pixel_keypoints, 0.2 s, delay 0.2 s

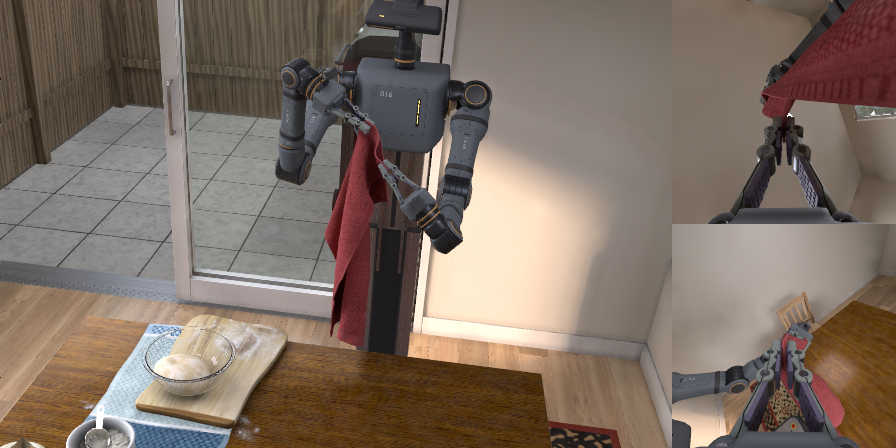R 74 -247 1860, 77 60 -21, -62 64 -45, 4. L 125 -140 1853, -65 -76 1, -76 65 6, 3. Camera 1376, 4 -89 -46

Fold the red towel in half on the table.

R492310500530348499527353501 L595445483554404488558397491
